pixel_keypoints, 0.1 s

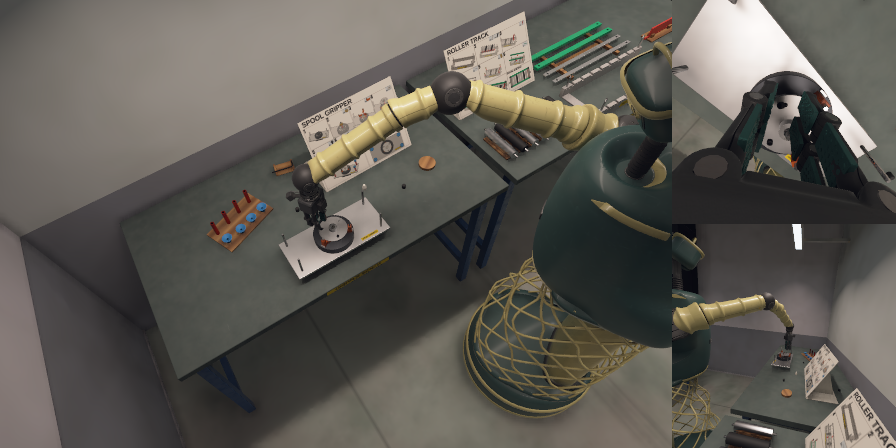R -68 -16 1577, 10 54 83, 49 -76 43, 26. Base. Camera 2289, -11 -55 -83

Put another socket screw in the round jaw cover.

R475461498476498498483483499 B500500500
